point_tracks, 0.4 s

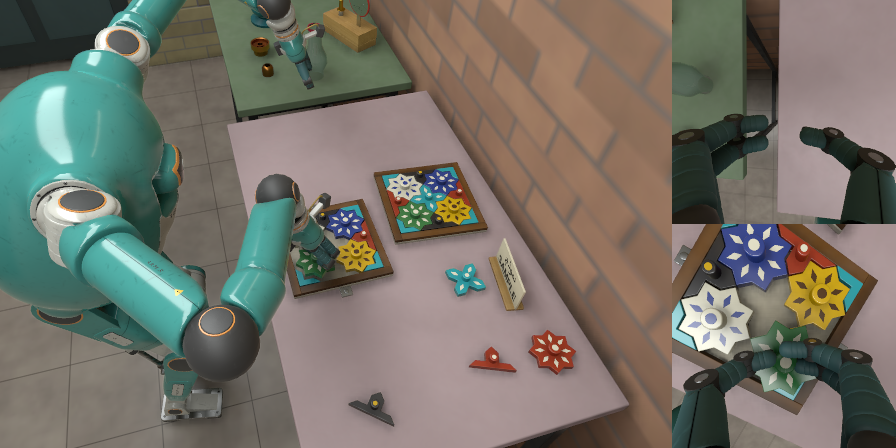R -36 63 1059, 27 48 84, 76 43 -49, 10, tips 0 -16 131, 12 4 127, -12 17 132. L -71 -374 1311, 27 45 85, 24 82 -51, 30, tips 0 24 129, 12 -23 131, -12 -23 130. Camera 1742, 1 -63 -77
0: (298.7, 226.4, 0.959)
1: (312.5, 250.5, 1.066)
2: (323.1, 257.2, 1.052)
3: (0.000, -0.016, 0.131)
4: (0.012, 0.004, 0.127)
5: (-0.012, 0.017, 0.132)
10: (291.0, 40.9, 1.209)
11: (309.2, 83.1, 1.298)
12: (305.0, 69.8, 1.324)
13: (0.000, 0.024, 0.129)
14: (0.012, -0.023, 0.131)
15: (-0.012, -0.023, 0.130)

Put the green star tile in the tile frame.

0: (298.4, 228.4, 0.961)
1: (313.1, 252.2, 1.067)
2: (320.5, 256.7, 1.058)
3: (0.000, -0.007, 0.125)
5: (-0.012, 0.003, 0.125)
10: (291.0, 41.0, 1.209)
11: (309.1, 83.1, 1.298)
12: (305.0, 69.9, 1.324)
14: (0.012, -0.022, 0.130)
